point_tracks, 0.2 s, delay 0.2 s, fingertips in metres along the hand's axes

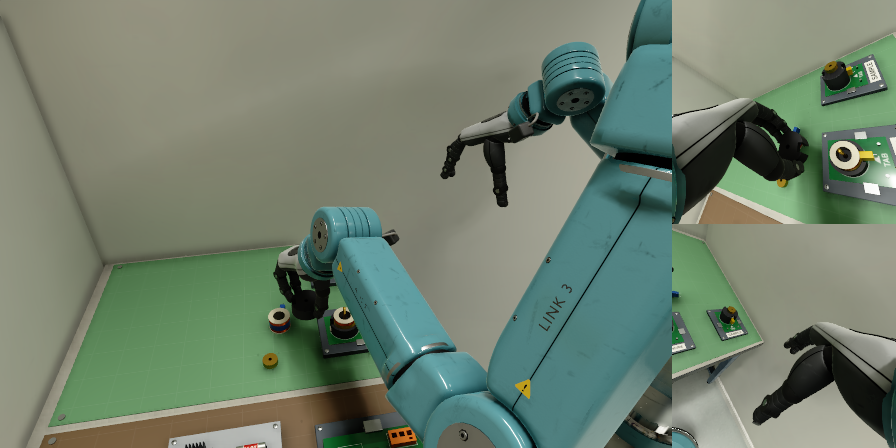R 230 -65 718, 1 83 56, -56 -46 69, 96, tips 15 -12 123, 21 106 124, 4 106 125. L -50 125 695, 1 82 57, 70 40 -59, 43, tips 15 -17 124, 24 -75 125, 6 -74 125. Base. Camera 1434, -1 -83 -56
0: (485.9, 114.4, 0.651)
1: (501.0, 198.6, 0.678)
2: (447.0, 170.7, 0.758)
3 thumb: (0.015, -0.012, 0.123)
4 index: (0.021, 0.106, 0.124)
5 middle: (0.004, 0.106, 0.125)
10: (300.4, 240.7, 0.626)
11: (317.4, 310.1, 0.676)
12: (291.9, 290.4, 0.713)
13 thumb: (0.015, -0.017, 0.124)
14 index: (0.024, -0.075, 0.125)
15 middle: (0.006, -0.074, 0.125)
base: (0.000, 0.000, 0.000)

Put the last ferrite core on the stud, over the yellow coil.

0: (486.0, 114.4, 0.651)
1: (501.1, 198.6, 0.678)
2: (447.0, 170.7, 0.758)
10: (339.6, 235.9, 0.636)
11: (350.8, 302.2, 0.690)
12: (329.2, 288.5, 0.717)
13 thumb: (0.016, -0.033, 0.121)
14 index: (0.023, -0.067, 0.124)
15 middle: (0.006, -0.066, 0.123)
